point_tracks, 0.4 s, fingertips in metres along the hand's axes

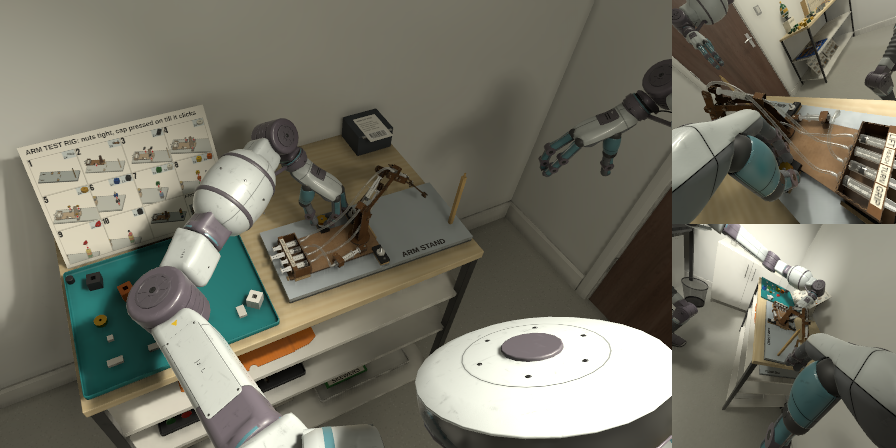R 575 -131 1209, -4 66 75, -100 -2 -4, 119, tips 21 -14 152, 30 130 154, 6 130 155. L -35 -16 1293, -3 67 74, -99 -13 7, 13, tips 32 -40 153, 33 -74 153, 8 -73 152. Base. Camera 1015, 4 -67 -75
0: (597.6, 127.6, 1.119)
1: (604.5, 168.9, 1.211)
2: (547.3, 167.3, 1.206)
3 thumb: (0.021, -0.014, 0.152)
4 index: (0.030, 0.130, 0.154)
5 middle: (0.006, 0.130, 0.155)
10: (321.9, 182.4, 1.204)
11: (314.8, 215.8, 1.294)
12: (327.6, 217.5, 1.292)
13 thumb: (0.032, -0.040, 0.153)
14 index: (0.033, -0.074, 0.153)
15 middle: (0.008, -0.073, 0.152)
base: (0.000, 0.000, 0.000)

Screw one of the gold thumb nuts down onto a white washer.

0: (597.8, 127.7, 1.119)
1: (604.6, 169.0, 1.212)
2: (547.5, 167.4, 1.206)
10: (322.9, 182.2, 1.204)
11: (312.6, 215.0, 1.295)
12: (331.7, 217.6, 1.291)
13 thumb: (0.018, -0.033, 0.153)
14 index: (0.034, -0.083, 0.155)
15 middle: (0.009, -0.083, 0.155)
